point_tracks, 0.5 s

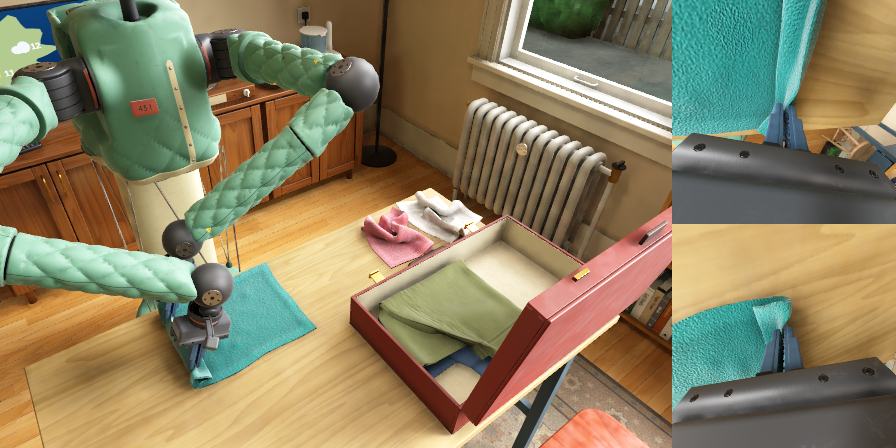R -308 297 1060, -29 85 44, -78 6 -63, 4. L -398 210 1170, -29 85 45, -78 6 -63, 4. Base. Camera 939, 1 -78 -63
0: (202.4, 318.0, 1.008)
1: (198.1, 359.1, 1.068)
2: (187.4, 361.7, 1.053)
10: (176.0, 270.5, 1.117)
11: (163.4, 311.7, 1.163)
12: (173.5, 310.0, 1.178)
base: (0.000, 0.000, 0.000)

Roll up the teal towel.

0: (222.2, 311.4, 1.031)
1: (202.6, 354.9, 1.069)
2: (194.1, 355.1, 1.054)
10: (194.9, 266.0, 1.140)
11: (169.9, 306.2, 1.164)
12: (177.4, 306.6, 1.178)
